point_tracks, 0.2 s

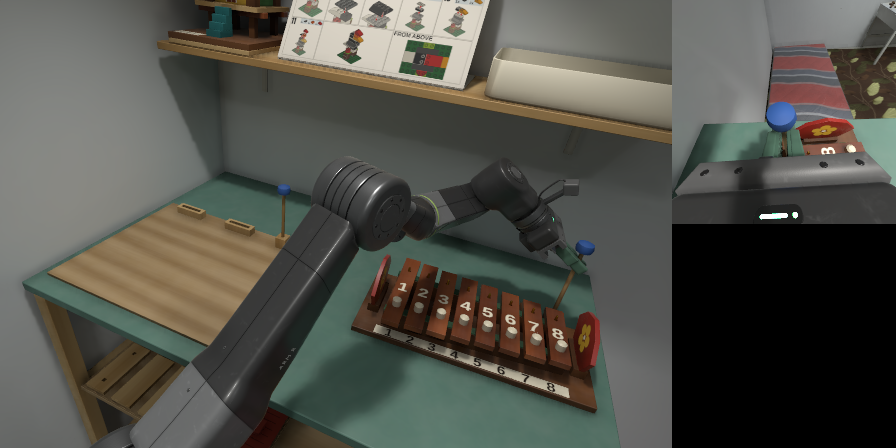R 466 79 781, 71 70 9, -35 46 -82, 7. Base. Camera 606, 9 -85 -51
0: (535.6, 220.5, 0.771)
1: (576.2, 260.4, 0.792)
2: (578.1, 268.0, 0.770)
base: (0.000, 0.000, 0.000)

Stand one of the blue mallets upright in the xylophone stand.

0: (534.7, 222.9, 0.773)
1: (575.4, 263.5, 0.792)
2: (576.8, 269.3, 0.775)
